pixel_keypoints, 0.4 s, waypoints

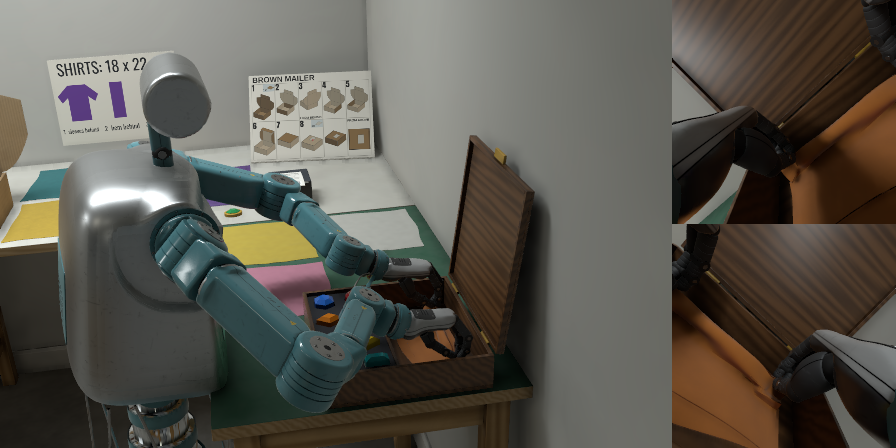R 228 247 1519, 48 77 42, 86 -50 -7, 0, tips 15 42 123, 20 54 125, 4 54 124. L 206 167 1693, 48 77 42, -86 50 7, 0, tips 16 -43 122, 21 -55 125, 5 -51 123. Base. Camera 899, -5 -91 -41

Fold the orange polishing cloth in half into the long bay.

R593623502618692501627684501t503515494i500489495m500497499 L570554500593618501602610500t501488495i499511496m500503499 B500500500
